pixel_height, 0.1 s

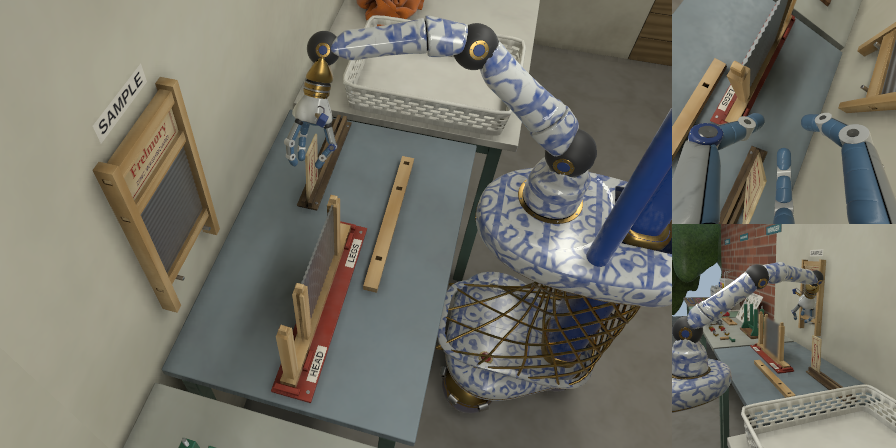R -84 1005 944, -19 84 -51, -95 -3 31, 47, tips 0 -34 146, 27 16 147, -26 15 147. Base. Camera 1291, -1 80 60, 100 1 0

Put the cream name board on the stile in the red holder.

R303146271503497498501t500500499i500500500m500501500
